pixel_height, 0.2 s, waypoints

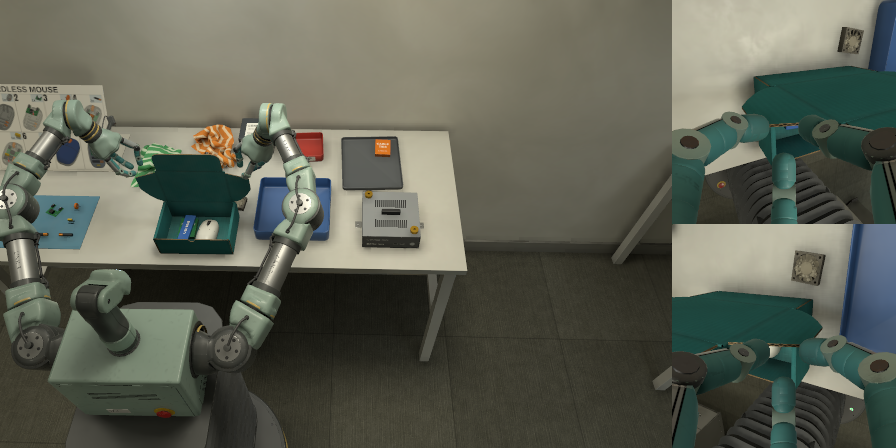R -279 1176 1094, -44 89 8, 75 41 -52, 25, tips 0 -20 147, 18 10 147, -18 10 147. L -619 1175 1105, 43 90 5, 78 -41 47, 25, tips 0 20 146, 18 -10 147, -18 -10 147. Base. Camera 1413, -1 80 60, 100 1 0

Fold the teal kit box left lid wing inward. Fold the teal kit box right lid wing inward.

R241176198500499499484t500508500i492496500m508495500 L142174198499500501483t500492500i492505500m508505500 B500500500
